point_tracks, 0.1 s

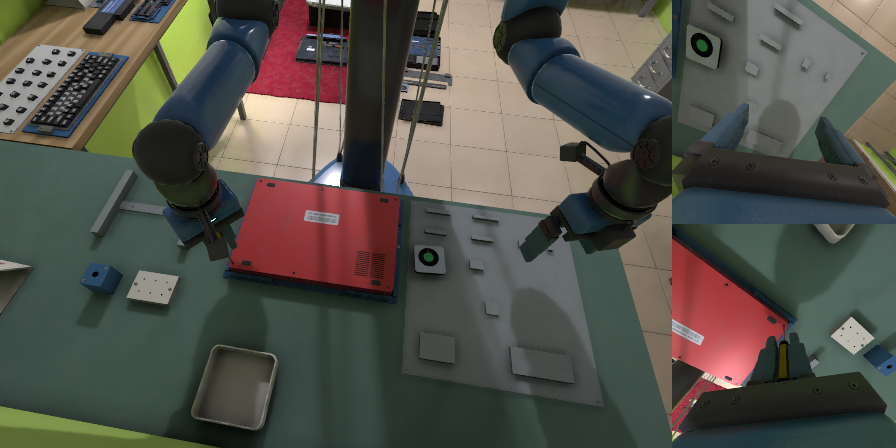R -192 34 596, -1 52 86, -78 53 -34, 18. L 358 37 565, -2 52 86, 99 -11 9, 94. Base. Camera 633, 2 -52 -86
0: (198.8, 203.1, 0.493)
1: (231.0, 237.2, 0.602)
2: (211.3, 249.5, 0.590)
10: (609.5, 204.0, 0.463)
11: (591.2, 242.0, 0.571)
12: (524.8, 250.5, 0.560)
base: (0.000, 0.000, 0.000)

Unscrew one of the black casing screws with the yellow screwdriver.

0: (198.9, 203.3, 0.494)
1: (227.3, 242.3, 0.598)
2: (215.2, 244.5, 0.595)
